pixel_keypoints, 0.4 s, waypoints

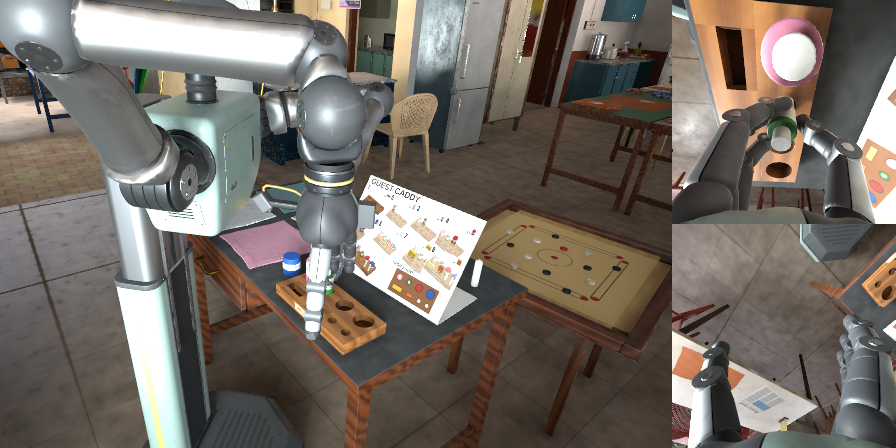R -15 87 599, -4 89 45, 17 -44 88, 126, tips 0 -75 145, 23 74 147, 0 74 147, -23 74 147. L -22 148 1238, -4 90 44, 80 -24 56, 28, tips 0 22 145, 23 -1 144, 0 -23 147, -23 -5 147. Base. Camera 1565, 4 -89 -45

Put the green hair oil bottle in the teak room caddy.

R491473501476646501497553501 L492521500499574502483583498t500503500i500497500m500497500r500496500 B500500500
